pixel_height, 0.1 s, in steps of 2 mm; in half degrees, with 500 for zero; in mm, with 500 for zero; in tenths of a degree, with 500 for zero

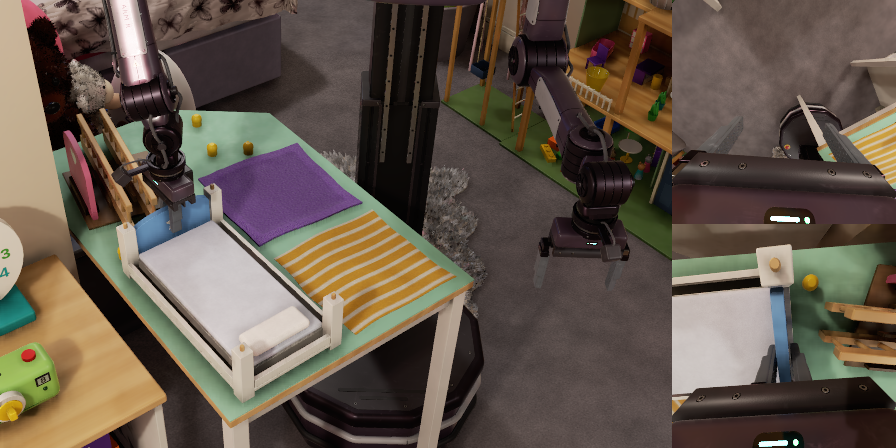R -269 1142 1299, -1 100 0, -63 -1 78, 17. L 437 1055 1079, -1 100 0, -100 -1 1, 110. Base. Camera 1964, 2 66 75, 100 -4 0

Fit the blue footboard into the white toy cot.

R171221411500500500513 L573280454 B500500500
